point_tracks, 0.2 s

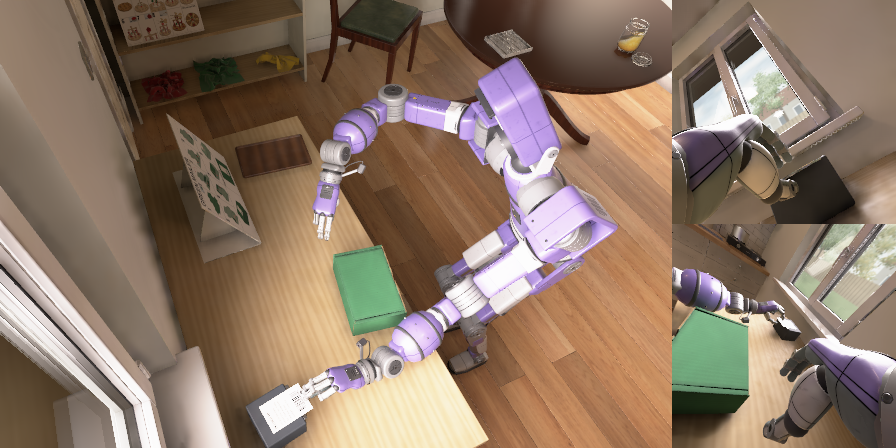R -24 8 1501, -7 72 69, -24 66 -71, 65, tips 15 7 125, 23 87 126, 7 86 126, -10 40 66. L -66 432 1292, -81 57 12, 37 34 87, 25, tips 15 -27 125, 23 -67 126, 6 -67 125, -10 -40 66. Base. Camera 1377, 3 -60 -80
0: (329.2, 195.0, 1.418)
1: (330.3, 216.5, 1.531)
2: (323.1, 235.4, 1.471)
3: (0.015, 0.007, 0.125)
4: (0.023, 0.087, 0.126)
5: (0.007, 0.086, 0.126)
6: (-0.010, 0.040, 0.066)
10: (347.5, 367.3, 1.278)
11: (312.8, 392.9, 1.312)
12: (305.4, 392.1, 1.273)
13: (0.015, -0.027, 0.125)
14: (0.023, -0.067, 0.126)
15: (0.006, -0.067, 0.125)
16: (-0.010, -0.040, 0.066)
base: (0.000, 0.000, 0.000)

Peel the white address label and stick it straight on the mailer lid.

0: (329.2, 195.1, 1.419)
1: (330.3, 216.6, 1.531)
2: (323.1, 235.6, 1.471)
10: (341.0, 370.5, 1.274)
11: (306.4, 396.1, 1.309)
12: (298.8, 395.4, 1.269)
15: (0.006, -0.067, 0.126)
